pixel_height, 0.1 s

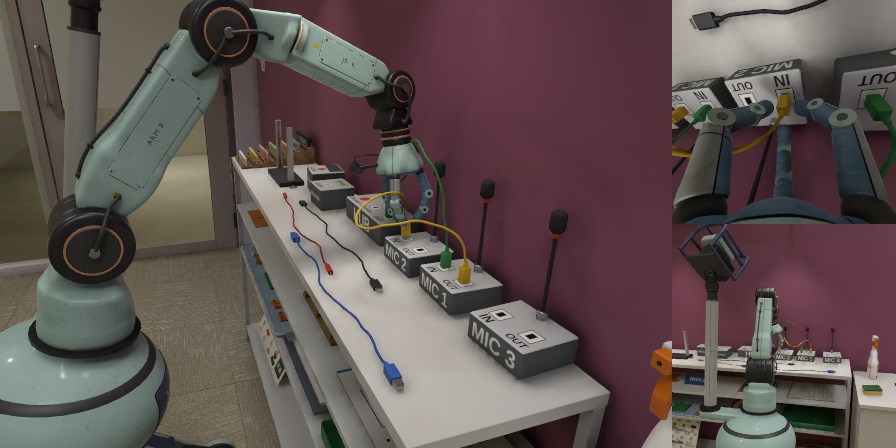R 145 330 925, 16 98 -14, 41 6 91, 28, tips 0 -22 147, 19 11 147, -19 11 147. Base. Camera 424, 0 35 94, 100 0 0

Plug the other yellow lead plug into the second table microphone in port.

R406214099507486507499t500499500i500500500m500500500 B500500500
